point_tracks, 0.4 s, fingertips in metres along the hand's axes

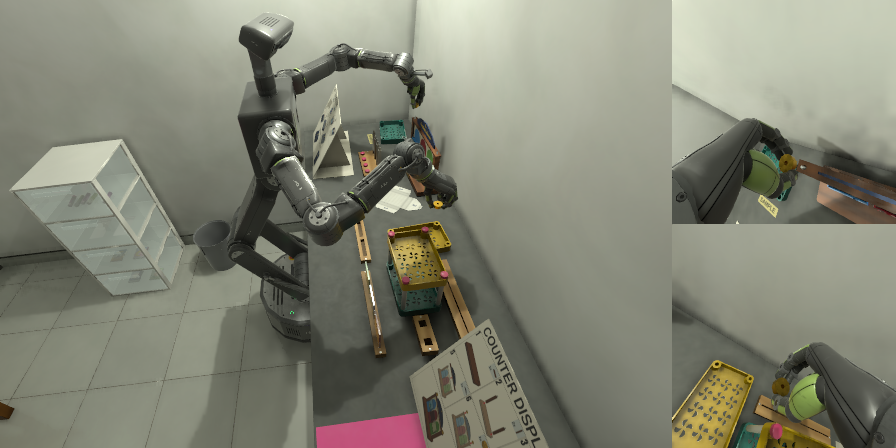R 314 -62 1028, 9 72 69, 100 -7 -5, 20, tips 14 28 124, 24 63 125, 6 63 125, -11 43 56, -22 42 51. L 350 -525 1463, 8 72 69, -62 58 -53, 19, tips 16 -28 124, 24 -62 125, 6 -63 125, -10 -43 56, -22 -42 51. Base. Camera 925, -8 -72 -69
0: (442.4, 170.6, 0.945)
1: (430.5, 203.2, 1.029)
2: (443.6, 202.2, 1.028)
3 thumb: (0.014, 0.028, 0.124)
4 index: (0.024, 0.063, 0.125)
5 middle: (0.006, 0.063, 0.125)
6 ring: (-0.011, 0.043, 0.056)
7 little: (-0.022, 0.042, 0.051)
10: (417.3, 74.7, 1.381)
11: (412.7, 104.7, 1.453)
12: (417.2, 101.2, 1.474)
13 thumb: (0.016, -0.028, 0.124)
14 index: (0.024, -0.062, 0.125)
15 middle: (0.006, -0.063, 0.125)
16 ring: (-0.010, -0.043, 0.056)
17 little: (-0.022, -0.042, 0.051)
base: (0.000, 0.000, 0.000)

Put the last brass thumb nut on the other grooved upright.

0: (442.3, 153.3, 1.003)
1: (433.6, 185.9, 1.085)
2: (441.1, 184.5, 1.087)
3 thumb: (0.015, 0.041, 0.120)
4 index: (0.022, 0.054, 0.123)
5 middle: (0.006, 0.058, 0.123)
7 little: (-0.021, 0.041, 0.051)
10: (417.5, 79.8, 1.394)
11: (413.8, 108.5, 1.470)
12: (416.5, 106.3, 1.483)
13 thumb: (0.016, -0.041, 0.120)
14 index: (0.022, -0.057, 0.123)
15 middle: (0.006, -0.055, 0.122)
16 ring: (-0.010, -0.044, 0.056)
17 little: (-0.021, -0.042, 0.051)
